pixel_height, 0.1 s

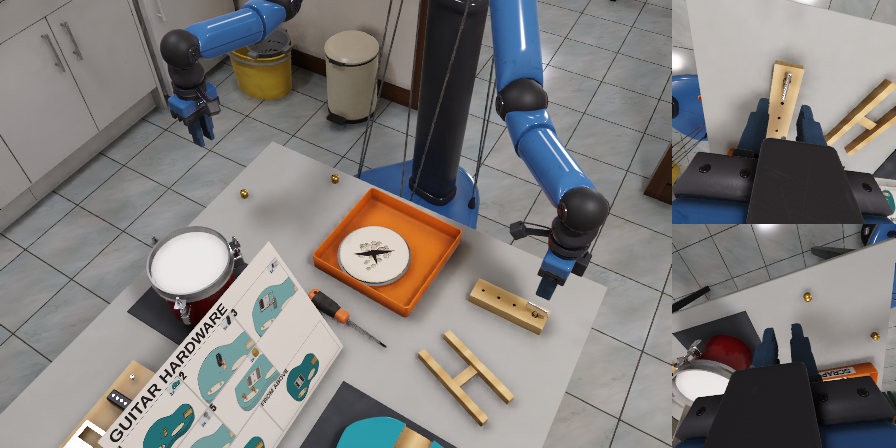R -326 877 962, -1 100 -2, 64 2 77, 18. L 380 965 613, 0 100 -1, -54 -1 -84, 34. Base. Camera 1100, -3 78 63, 100 3 0

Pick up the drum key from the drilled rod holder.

R201138220501500500500 L547286132501500500500 B502501500
